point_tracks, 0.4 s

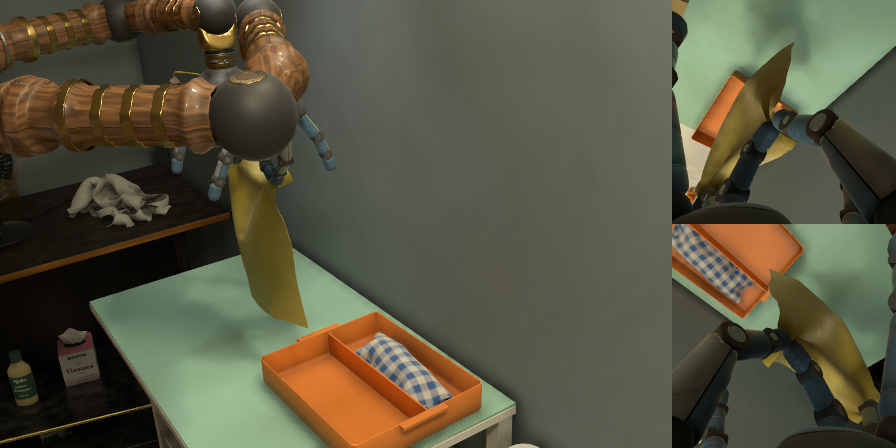R -112 -85 1404, 7 91 40, -51 -32 80, 0, tips 0 -5 175, 121 0 175, 0 13 174, -115 0 177. L -210 -141 1551, 7 91 40, -44 -34 83, 0, tips 0 -3 175, 116 0 177, 0 -21 175, -116 0 177. Base. Camera 900, -7 -91 -40
0: (267.7, 113.4, 1.356)
1: (276.8, 178.1, 1.396)
2: (271.9, 175.2, 1.412)
3: (0.000, -0.005, 0.175)
4: (0.121, 0.000, 0.175)
5: (0.000, 0.013, 0.174)
6: (-0.115, 0.000, 0.177)
10: (224.1, 95.5, 1.503)
11: (230.0, 152.1, 1.559)
12: (233.1, 154.7, 1.543)
13: (0.000, -0.003, 0.175)
14: (0.116, 0.000, 0.177)
15: (0.000, -0.021, 0.175)
16: (-0.116, 0.000, 0.177)
base: (0.000, 0.000, 0.000)

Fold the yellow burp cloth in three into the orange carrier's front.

0: (292.8, 124.5, 1.279)
1: (301.8, 192.8, 1.318)
2: (296.4, 189.6, 1.334)
3: (0.000, 0.010, 0.165)
5: (0.000, -0.007, 0.160)
10: (243.8, 105.0, 1.426)
11: (249.7, 164.2, 1.482)
12: (253.2, 167.0, 1.465)
13: (0.000, -0.019, 0.163)
15: (0.000, 0.003, 0.161)
